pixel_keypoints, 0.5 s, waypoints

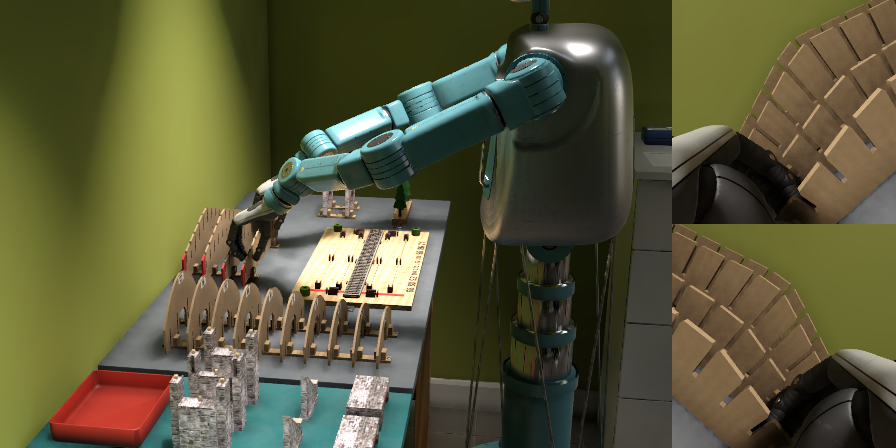R -157 0 2466, -6 94 32, -99 -11 13, 15, tips 15 32 124, 24 62 125, 6 62 125. L -193 68 2278, -7 95 32, 98 11 -14, 15, tips 15 -32 124, 24 -62 125, 7 -62 125. Base. Camera 817, 0 -95 -31

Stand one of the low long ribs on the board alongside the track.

R436427500439500500429497500t500506500i500494500m500494500 L415467500419545500409543500t500494500i500506500m500506500
